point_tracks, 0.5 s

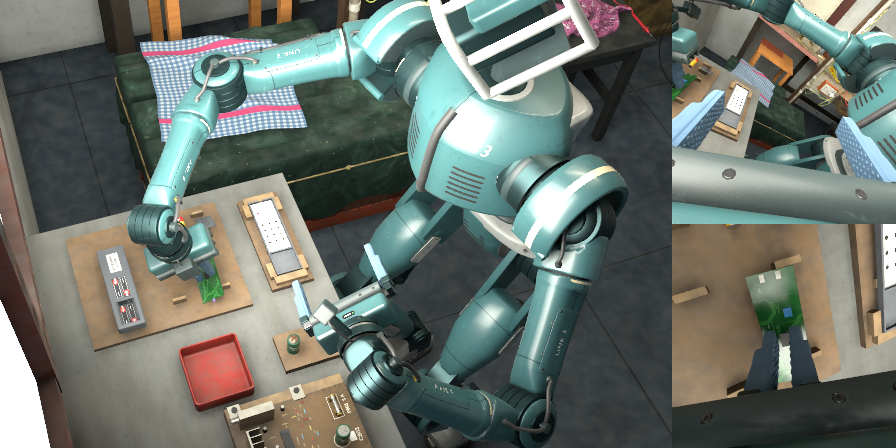R -235 84 1588, 25 39 88, 91 -42 -7, 12. L -2 71 1336, -27 -65 71, 88 -46 -9, 110. Base. Camera 1358, 7 -60 -80
0: (174.3, 245.5, 1.482)
1: (194.1, 274.5, 1.589)
2: (210.4, 267.0, 1.587)
10: (356.8, 330.2, 1.251)
11: (372.8, 250.9, 1.331)
12: (295.4, 290.5, 1.342)
base: (0.000, 0.000, 0.000)

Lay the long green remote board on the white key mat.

0: (174.2, 245.4, 1.482)
1: (195.6, 273.7, 1.589)
2: (208.7, 267.6, 1.587)
